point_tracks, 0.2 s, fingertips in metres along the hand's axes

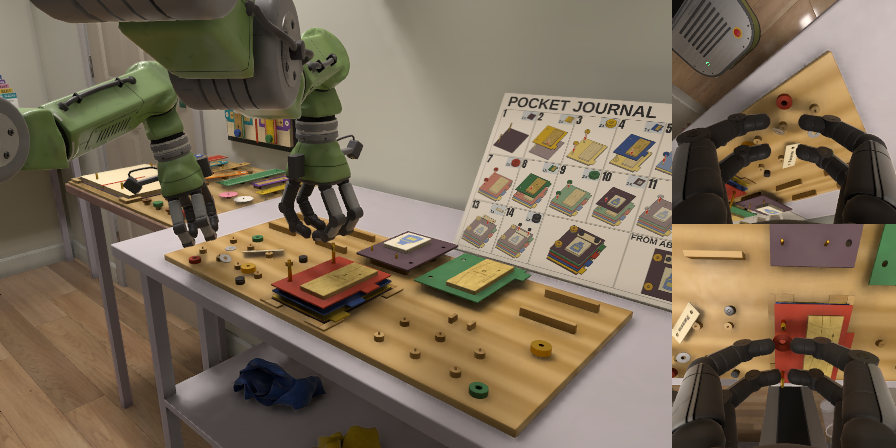R -23 21 845, 2 94 33, 74 20 -64, 14, tips 18 -16 130, 18 14 131, -18 11 129, -18 -11 129. L -223 26 951, 24 91 35, -14 -32 94, 27, tips 18 21 131, 18 -22 130, -18 -22 131, -18 21 130. Base. Camera 1183, -2 -94 -33
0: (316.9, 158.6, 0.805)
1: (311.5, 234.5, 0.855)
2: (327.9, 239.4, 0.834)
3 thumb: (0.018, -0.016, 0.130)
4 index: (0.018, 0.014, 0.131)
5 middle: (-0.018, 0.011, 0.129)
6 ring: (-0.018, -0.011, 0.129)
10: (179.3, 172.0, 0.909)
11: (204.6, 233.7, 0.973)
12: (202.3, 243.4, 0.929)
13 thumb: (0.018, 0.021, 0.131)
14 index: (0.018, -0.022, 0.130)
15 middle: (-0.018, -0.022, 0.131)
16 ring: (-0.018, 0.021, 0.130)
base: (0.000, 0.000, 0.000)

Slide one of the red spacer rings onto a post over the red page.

0: (321.5, 162.8, 0.813)
1: (319.2, 238.8, 0.859)
2: (328.8, 241.7, 0.846)
3 thumb: (0.018, -0.014, 0.129)
4 index: (0.018, 0.011, 0.129)
10: (180.0, 179.0, 0.913)
11: (205.1, 240.0, 0.977)
12: (202.9, 249.9, 0.933)
15 middle: (-0.018, -0.022, 0.130)
16 ring: (-0.018, 0.021, 0.131)
